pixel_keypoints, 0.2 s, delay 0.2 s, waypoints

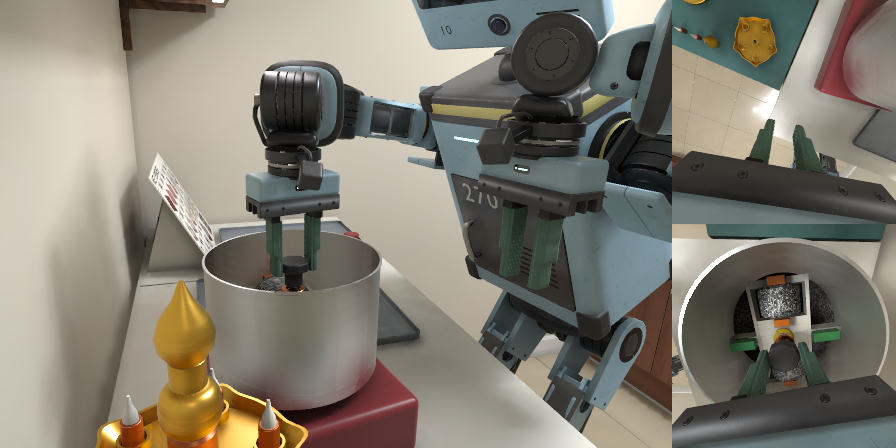R -56 52 631, -2 96 28, -85 13 -50, 40. L 195 48 493, -3 96 28, -46 -26 85, 27. Base. Camera 1261, 2 -96 -28

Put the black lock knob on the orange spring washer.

R456425502475558482437559522 L703394500 B500500500
